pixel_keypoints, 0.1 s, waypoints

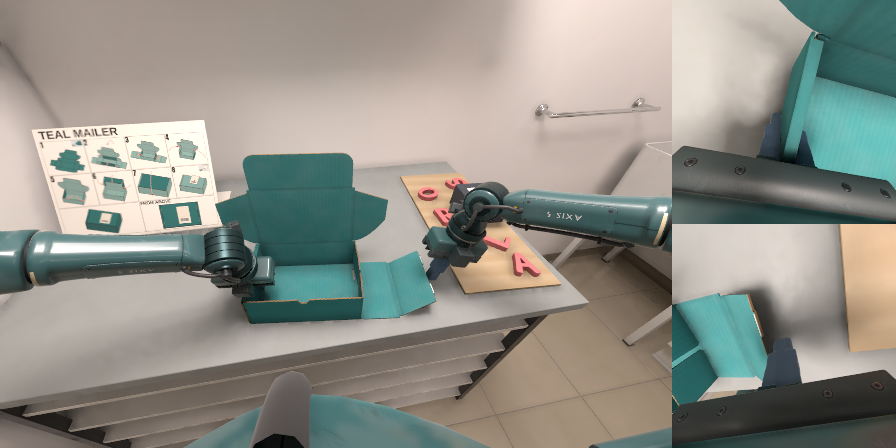R 222 114 596, -23 74 63, 97 14 19, 0. L -181 140 597, -2 46 89, 100 -5 5, 10. Base. Head -9 41. Camera 1362, 0 -75 -66

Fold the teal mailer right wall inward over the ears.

R621530533585579520592581523 L405569504426591504416592505 B500500500 E501500
